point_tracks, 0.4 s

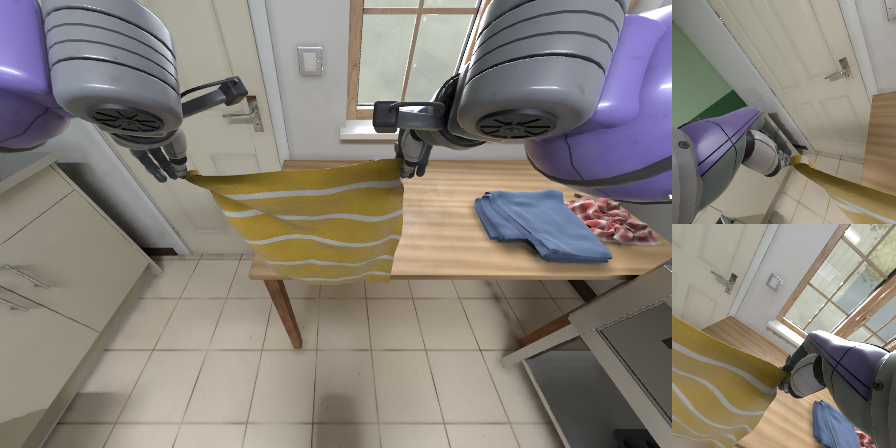R 107 -85 357, 1 52 86, 3 -86 52, 0, tips 13 47 123, 23 50 126, 2 47 125, -13 47 122. L -249 -85 359, -17 52 84, 70 66 -27, 0, tips 14 -48 121, 20 -58 125, 4 -50 123, -12 -51 121. Base. Head 0 46. Camera 1368, 0 -70 -72
0: (428.8, 93.9, 0.254)
1: (403.0, 174.6, 0.352)
2: (401.4, 165.4, 0.362)
3: (0.013, 0.047, 0.123)
4: (0.023, 0.050, 0.126)
5: (0.002, 0.047, 0.125)
6: (-0.013, 0.047, 0.122)
10: (136.5, 95.0, 0.259)
11: (182.6, 173.7, 0.356)
12: (176.2, 166.3, 0.362)
13: (0.014, -0.048, 0.121)
14: (0.020, -0.058, 0.125)
15: (0.004, -0.050, 0.123)
16: (-0.012, -0.051, 0.121)
base: (0.000, 0.000, 0.000)
head: (0.001, 0.799)

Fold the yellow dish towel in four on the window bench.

0: (405.9, 111.7, 0.259)
1: (393.2, 188.8, 0.353)
2: (391.7, 179.3, 0.364)
3: (0.018, 0.072, 0.110)
4: (0.018, 0.030, 0.116)
5: (0.005, 0.038, 0.121)
10: (130.7, 111.4, 0.264)
11: (174.6, 187.5, 0.357)
12: (166.8, 180.9, 0.361)
13: (0.018, -0.067, 0.111)
14: (0.020, -0.040, 0.118)
15: (0.004, -0.048, 0.121)
16: (-0.012, -0.050, 0.121)
